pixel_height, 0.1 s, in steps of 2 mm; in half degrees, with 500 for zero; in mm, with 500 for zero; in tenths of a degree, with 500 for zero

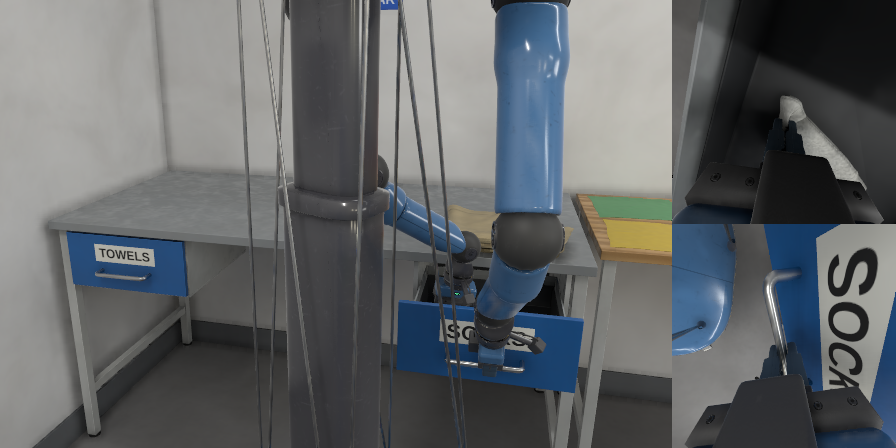R 329 687 1171, 13 86 49, 21 -51 83, 12. L 278 699 1401, -11 98 16, 99 12 -4, 6. Base. Camera 1319, 0 30 96, 100 0 0

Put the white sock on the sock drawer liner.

R489368316499501501488 L446323310500500500522 B500500500
